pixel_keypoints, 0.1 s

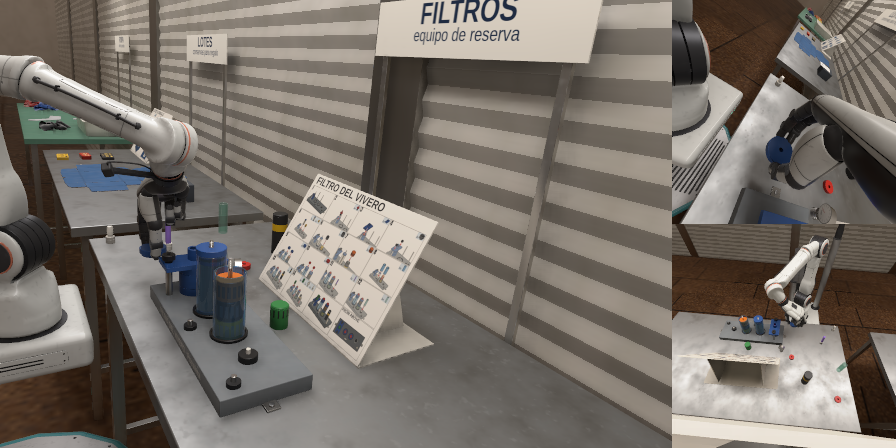R -417 49 1120, -8 95 30, -44 -30 84, 48, tips 21 32 176, 34 101 178, 9 100 178, -14 59 80, -31 59 72. Base. Camera 507, 9 -95 -29

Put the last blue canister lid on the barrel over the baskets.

R330438470330522475329511467t501519496i499489498m500490497r500501499l501500500 B500500500
